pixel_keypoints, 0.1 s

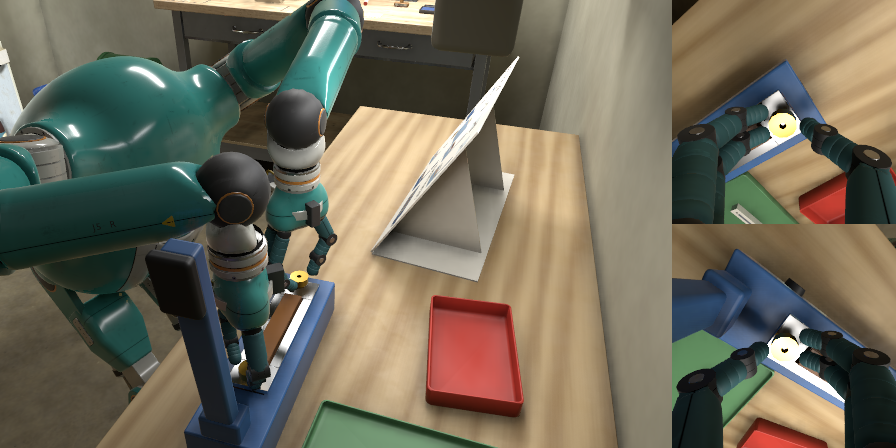R -102 165 650, -2 84 55, -39 -51 77, 28, tips 0 -23 145, 12 22 146, -12 22 146. L -53 69 797, -2 84 55, 80 -32 51, 28, tips 0 23 145, 12 -22 146, -12 -21 146. Base. Camera 588, 2 -84 -55

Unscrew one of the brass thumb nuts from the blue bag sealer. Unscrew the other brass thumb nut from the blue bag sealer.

R405588498408732493416682504t500499500i500501500m500501500 L462463499481568490446574509t500501500i500499500m500498500 B500500500
